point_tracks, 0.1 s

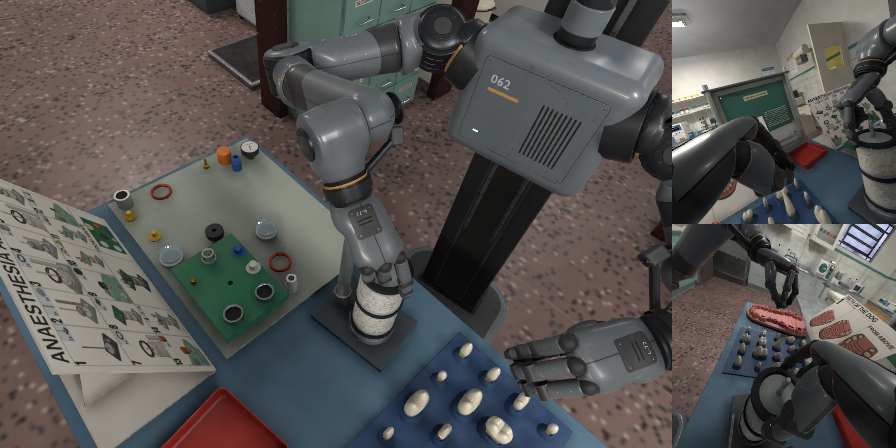R 72 66 634, 14 54 83, 36 76 -55, 49, tips 17 3 124, 28 92 126, 6 45 63, -14 43 56. L 224 163 519, -61 37 70, 74 -5 67, 0, tips 16 -38 123, 24 -49 124, 6 -50 124, -13 -51 121. Base. Camera 723, 7 -63 -77
0: (379.3, 224.2, 0.534)
1: (374.0, 249.1, 0.653)
2: (393.6, 287.0, 0.615)
3: (0.017, 0.003, 0.124)
4: (0.028, 0.092, 0.126)
5: (0.006, 0.045, 0.063)
6: (-0.014, 0.043, 0.056)
10: (626.3, 339.0, 0.435)
11: (522.6, 355.0, 0.526)
12: (515.2, 359.2, 0.512)
13: (0.016, -0.038, 0.123)
14: (0.024, -0.049, 0.124)
15: (0.006, -0.050, 0.124)
16: (-0.013, -0.051, 0.121)
base: (0.000, 0.000, 0.000)

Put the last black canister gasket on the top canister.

0: (378.6, 226.3, 0.536)
1: (375.4, 254.7, 0.651)
2: (390.7, 284.5, 0.621)
3: (0.018, 0.010, 0.124)
4: (0.027, 0.083, 0.126)
5: (0.006, 0.044, 0.064)
6: (-0.013, 0.043, 0.056)
10: (626.2, 338.8, 0.435)
11: (522.6, 354.8, 0.526)
12: (515.2, 359.0, 0.512)
13: (0.016, -0.041, 0.122)
14: (0.024, -0.051, 0.124)
15: (0.006, -0.050, 0.123)
16: (-0.013, -0.052, 0.121)
